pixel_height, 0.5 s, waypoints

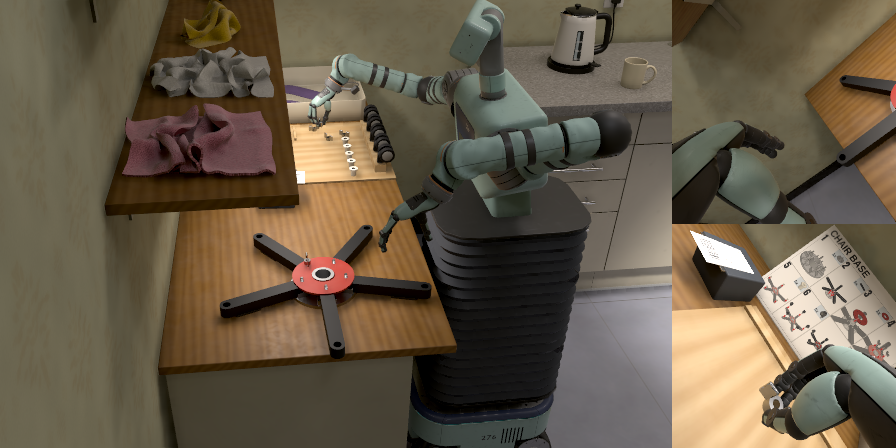R -53 999 2206, 0 100 1, -92 0 -38, 9, tips 12 28 105, 21 49 105, 5 49 105. L 141 813 1219, 0 100 0, 96 0 28, 81, tips 13 10 103, 18 -89 104, 3 -90 105. Base. Camera 1123, 0 54 84, 100 0 0

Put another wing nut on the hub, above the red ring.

R319122121500500500491t502514495i498492497m500494497 L404238311499500500500t500500500i500500500m500500500 B500547501
